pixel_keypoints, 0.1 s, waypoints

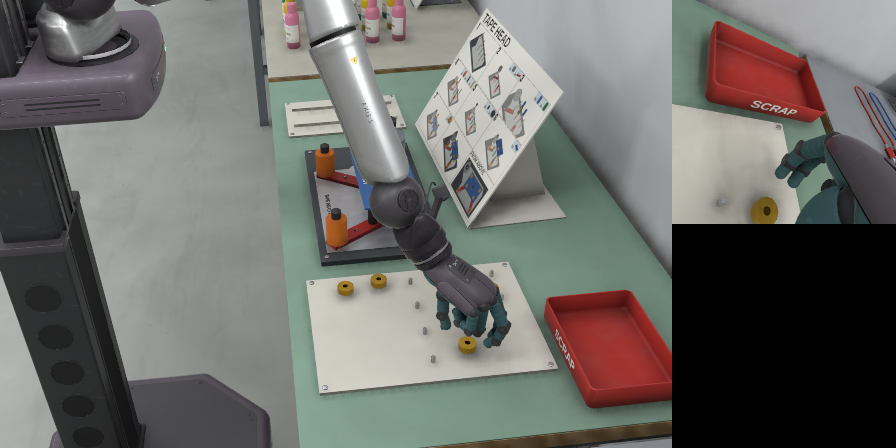R 198 157 1164, 3 82 57, 89 24 -40, 54, tips 15 12 124, 24 81 126, 6 81 125, -10 40 66, -22 39 60. Base. Camera 845, -3 -82 -57

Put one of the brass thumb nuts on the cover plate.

R636563501606646502655669500t500500500i500501500m500500500r500500500l501500500 B500500500
